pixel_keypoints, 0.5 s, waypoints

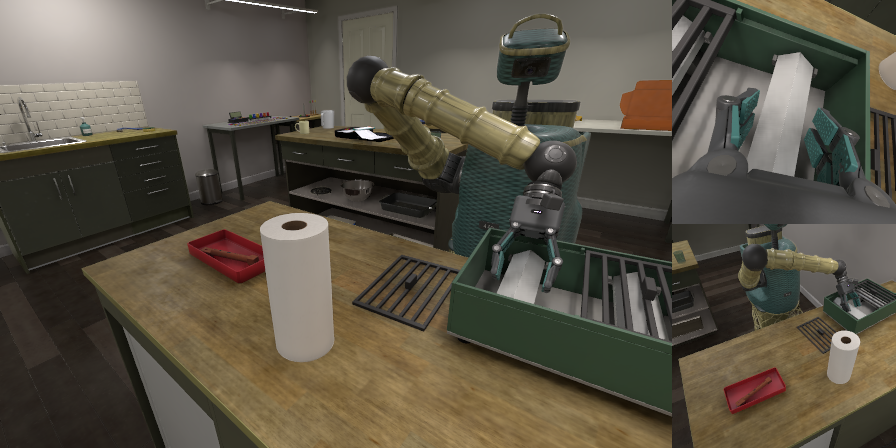R 339 95 627, -34 92 -18, -82 -20 53, 71. Camera 453, -4 -92 -39

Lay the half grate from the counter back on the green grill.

R697441474710541472654523474
